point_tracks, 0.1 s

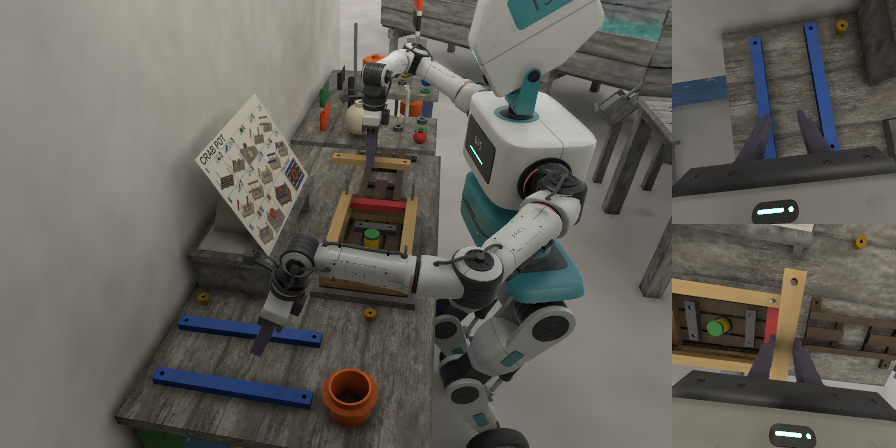R 106 -191 1457, 0 81 59, 19 -57 80, 31. L -154 239 1016, -36 71 61, 19 -58 79, 49. Base. Camera 900, -1 -81 -58
0: (372.1, 121.7, 1.386)
1: (369.1, 163.1, 1.436)
2: (371.4, 155.1, 1.477)
10: (277.5, 302.3, 0.943)
11: (266.2, 325.2, 1.043)
12: (255.8, 350.5, 0.988)
base: (0.000, 0.000, 0.000)

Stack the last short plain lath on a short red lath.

0: (380.7, 125.4, 1.356)
1: (378.0, 166.6, 1.410)
2: (379.6, 160.6, 1.440)
10: (266.1, 327.4, 0.933)
11: (249.4, 345.7, 1.031)
12: (238.0, 372.3, 0.976)
